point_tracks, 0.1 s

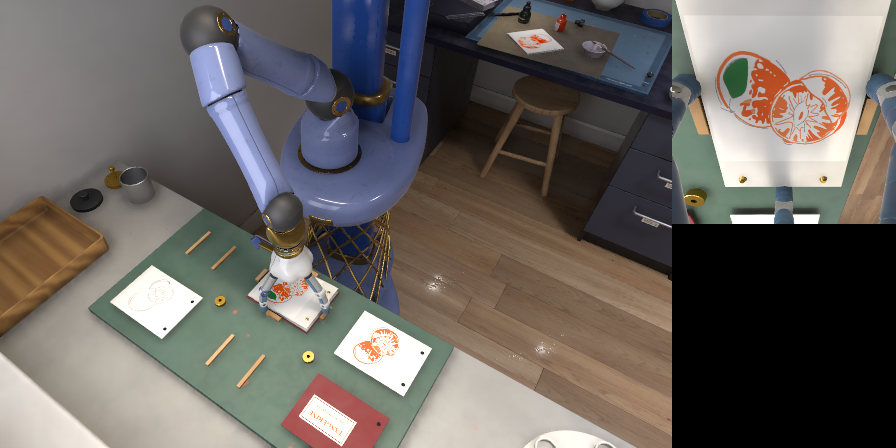R -86 149 1088, 4 68 73, 89 -35 28, 137, tips 0 -77 147, 66 38 147, -66 38 147. Base. Camera 949, 0 -66 -75
0: (289.6, 256.4, 1.001)
1: (262.1, 305.7, 1.066)
2: (328.0, 277.4, 1.110)
3: (0.000, -0.077, 0.147)
4: (0.066, 0.038, 0.147)
5: (-0.066, 0.038, 0.147)
base: (0.000, 0.000, 0.000)

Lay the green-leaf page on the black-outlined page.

0: (289.7, 256.3, 1.001)
1: (265.3, 304.2, 1.068)
2: (325.0, 278.6, 1.108)
3: (0.000, -0.073, 0.148)
4: (0.062, 0.034, 0.149)
5: (-0.063, 0.036, 0.148)
